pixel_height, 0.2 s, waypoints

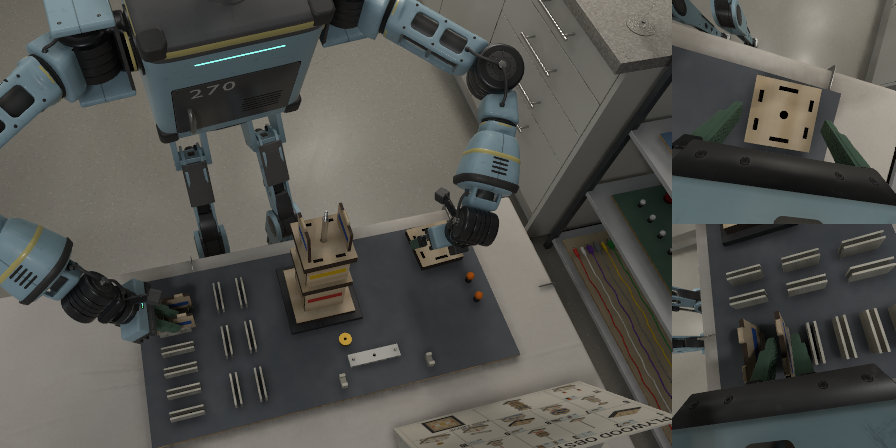R -257 1181 497, 55 82 15, 27 -1 -96, 20. L 314 1184 718, -13 91 40, 95 0 30, 110. Base. Camera 1250, 6 84 53, 100 -7 0

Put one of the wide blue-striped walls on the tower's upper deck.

R172320068500500500483 L437238066 B500500500
